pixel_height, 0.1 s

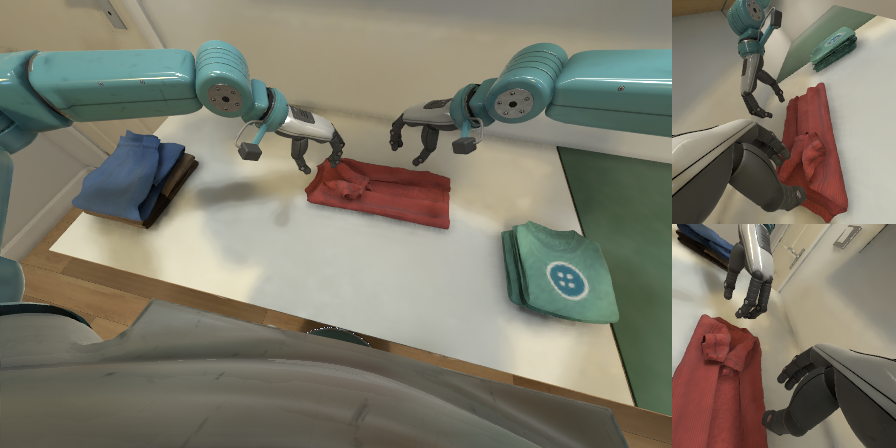R 155 359 369, -4 100 4, -64 -5 77, 42, tips 15 18 124, 21 75 126, 4 76 125. L -35 363 336, 6 100 2, -94 6 -34, 42, tips 15 -19 124, 21 -75 126, 4 -76 125. Base. Head 12 62. Camera 453, 0 88 47, 100 0 0

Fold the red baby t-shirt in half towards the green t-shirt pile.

R395149094499486499501t500500500i500501500 L315168086499516501500t500500500i500499500m500500500
